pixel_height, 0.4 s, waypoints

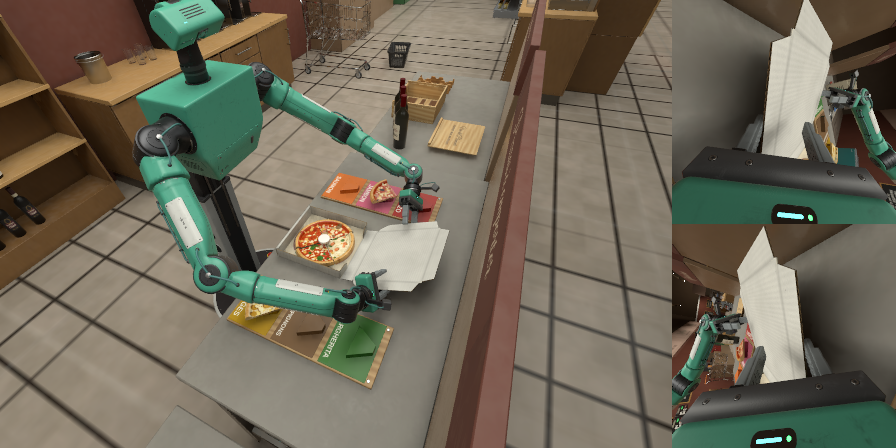R 110 885 604, 60 44 67, 15 76 -63, 56. L 232 888 861, -17 45 -88, -59 -76 -27, 56. Base. Camera 984, -4 71 70, 100 5 0

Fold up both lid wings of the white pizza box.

R383280100500500500499 L408223097500500500499 B501500500
